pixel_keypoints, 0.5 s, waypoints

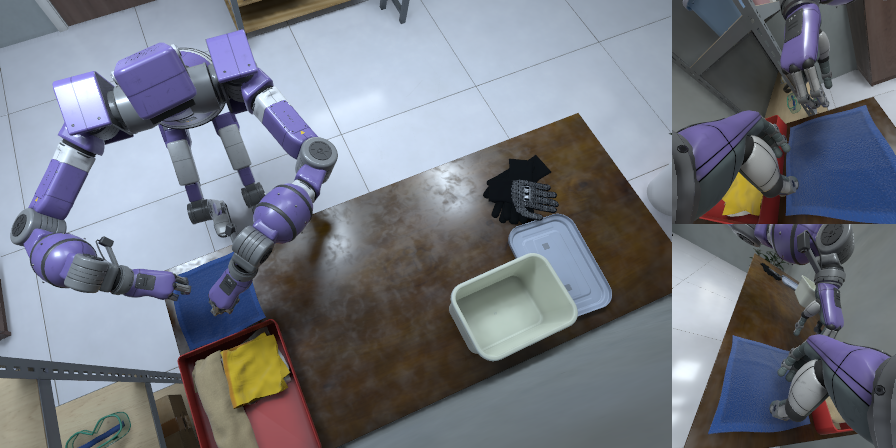R -411 161 1097, 3 35 94, 100 3 -5, 38, tips 15 21 124, 24 73 125, 6 73 125, -10 40 66. L -262 182 1090, -1 37 93, 68 -68 28, 38, tips 15 -21 124, 24 -73 125, 6 -73 125, -10 -41 66. Base. Camera 1200, 0 -35 -94

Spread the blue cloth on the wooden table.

R310596511320602513341620505t501496500i500504500m500503500r500500499 L398572529412573529403608523t500504500i500497500m500498500r500500500 B500500500
